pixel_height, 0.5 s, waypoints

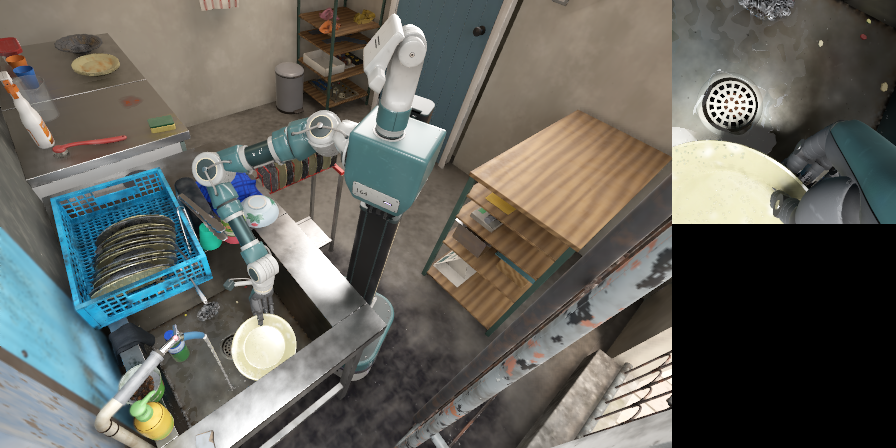R -143 1093 511, 22 71 -66, -38 69 62, 0, tips 16 50 121, 20 65 125, 4 61 124, -12 58 121, -28 63 109. Base. Camera 1251, 7 75 66, 100 -9 0

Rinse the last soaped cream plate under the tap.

R244324225497560477500t502518490i500487496m500493497r500501500l500499500 B500500500
